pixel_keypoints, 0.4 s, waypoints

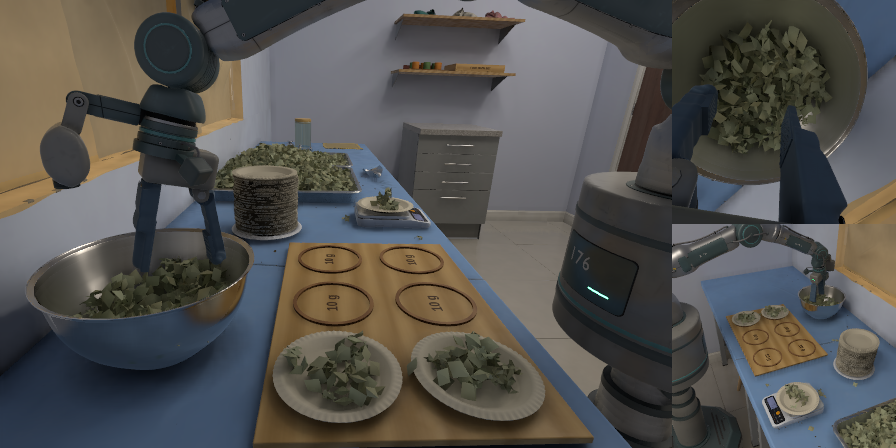R -238 44 478, -24 95 19, -80 -8 -60, 75. Base. Camera 342, 3 -94 -33

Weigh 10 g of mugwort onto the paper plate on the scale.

R320500551347619559274642532 B500500500
